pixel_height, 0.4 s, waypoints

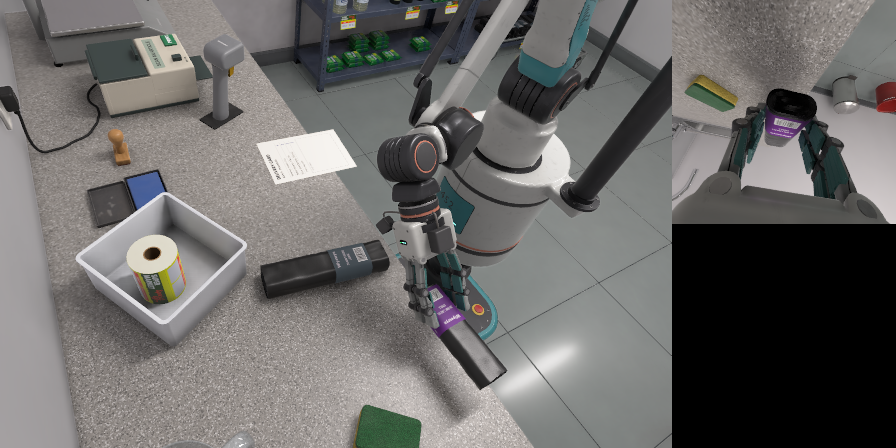R 251 628 363, 35 74 -57, 85 0 52, 55. Camera 732, 9 77 64, 99 -12 0

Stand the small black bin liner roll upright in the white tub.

R402283143482491539487
